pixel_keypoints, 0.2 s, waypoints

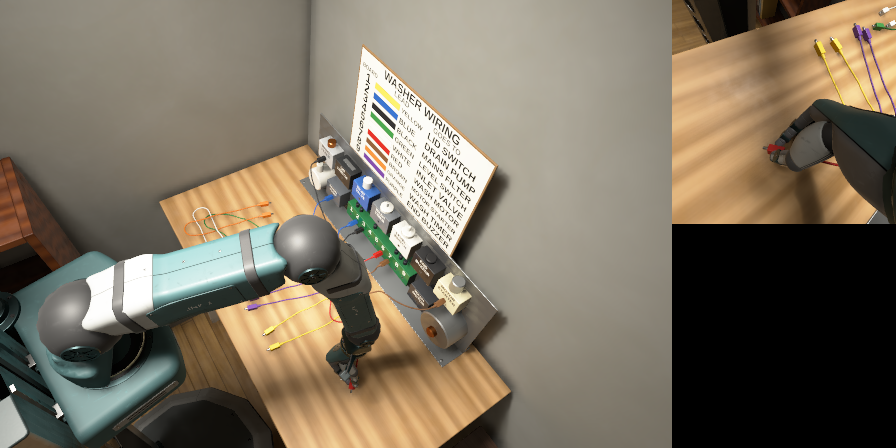R 36 384 1101, 34 83 45, -70 -10 71, 0, tips 14 35 124, 17 56 126, 7 44 63. Base. Camera 1134, 7 -59 -80

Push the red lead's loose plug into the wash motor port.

R497683498518737497510732501t502513496i501487495m500501500 B500500500
